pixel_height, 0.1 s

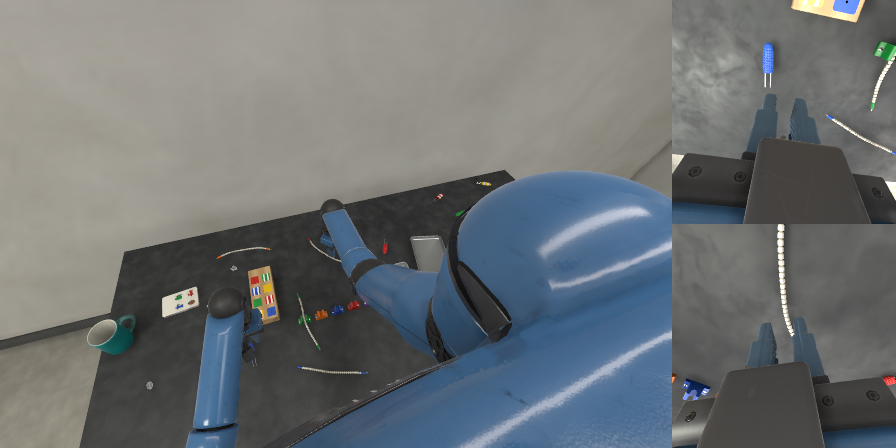R -11 867 588, 0 100 0, 47 0 88, 20. L -235 793 248, 0 100 0, 96 0 29, 17. Base. Camera 927, 0 77 64, 100 0 0

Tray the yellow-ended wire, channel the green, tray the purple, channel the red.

R332251051500500500500 L250337134 B500500500
